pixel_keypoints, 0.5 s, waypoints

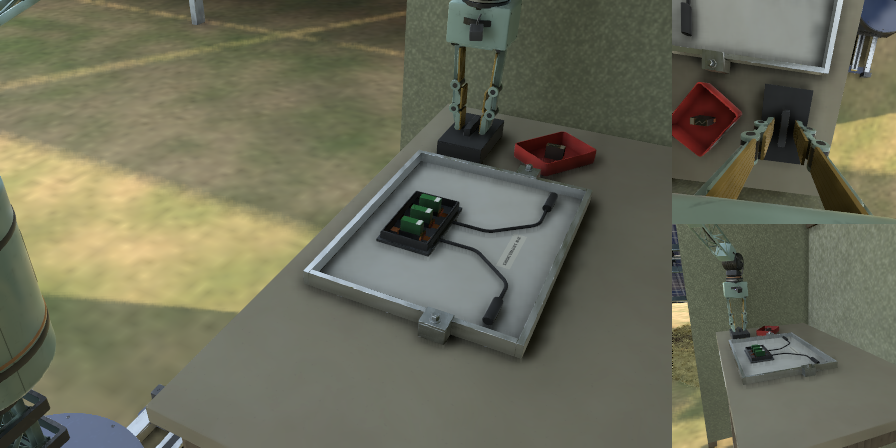R 283 -218 1358, 1 83 55, -88 -26 41, 40. Base. Camera 635, -1 -83 -56

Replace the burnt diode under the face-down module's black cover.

R641258501640343507630341495 B500500500
